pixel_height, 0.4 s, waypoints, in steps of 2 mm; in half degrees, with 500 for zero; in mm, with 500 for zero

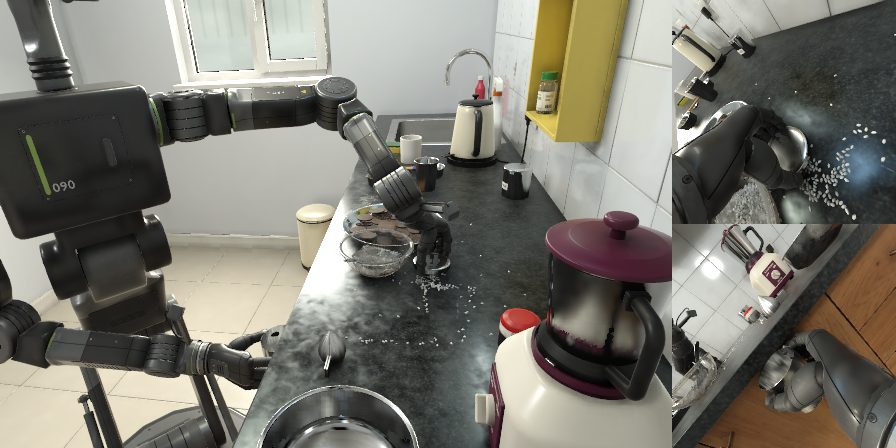R -138 556 654, 84 9 54, 54 0 -84, 68, tips 16 6 124, 20 88 125, 4 89 125, -12 89 121, -28 89 109. L 182 483 816, 2 100 -1, -68 0 -74, 72, tips 14 -2 124, 22 -89 125, 4 -89 125, -13 -82 121, -28 -84 109. Camera 1410, -3 42 91, 100 6 0

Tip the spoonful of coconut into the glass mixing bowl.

R281343427500500500486t500522499i500489500m500494500r500496500l500500500 L440273464500527499485t502469498i499518499m500509499r500503499
